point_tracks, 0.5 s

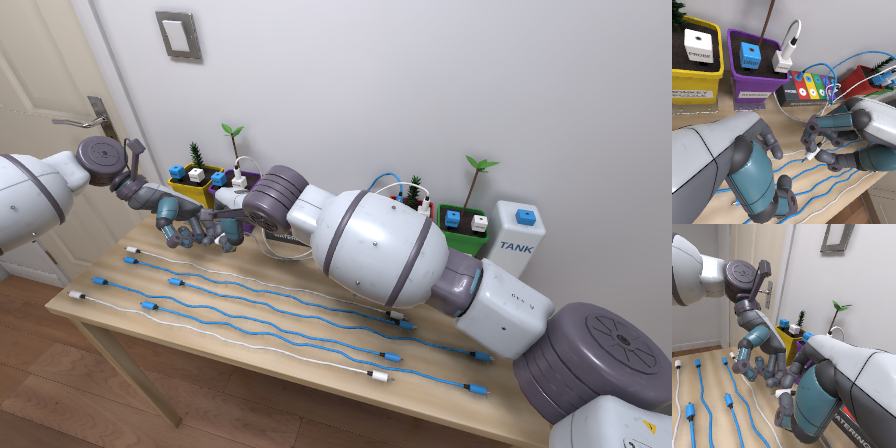R -242 31 668, -41 69 60, -38 -73 57, 0, tips 24 43 133, 27 70 137, 9 56 77. L -298 51 678, 50 84 -21, -39 0 -92, 16, tips 24 -32 133, 26 -84 135, 9 -54 93. Base. Camera 578, 2 -76 -65
0: (234.3, 196.2, 0.596)
1: (222.6, 241.2, 0.662)
2: (221.0, 234.1, 0.673)
3: (0.024, 0.043, 0.133)
4: (0.027, 0.070, 0.137)
5: (0.009, 0.056, 0.077)
10: (175.9, 200.8, 0.704)
11: (190.8, 247.0, 0.662)
12: (203.9, 245.9, 0.695)
13: (0.024, -0.032, 0.133)
14: (0.026, -0.084, 0.135)
15: (0.009, -0.054, 0.093)
base: (0.000, 0.000, 0.000)

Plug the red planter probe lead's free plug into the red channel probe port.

0: (241.5, 180.3, 0.603)
1: (249.8, 223.2, 0.690)
2: (245.9, 217.0, 0.700)
3: (0.026, 0.056, 0.127)
4: (0.030, 0.055, 0.128)
5: (0.009, 0.056, 0.078)
10: (158.2, 182.5, 0.642)
11: (168.2, 241.6, 0.637)
12: (191.7, 233.0, 0.682)
13: (0.022, -0.020, 0.139)
14: (0.023, -0.097, 0.141)
15: (0.009, -0.054, 0.092)
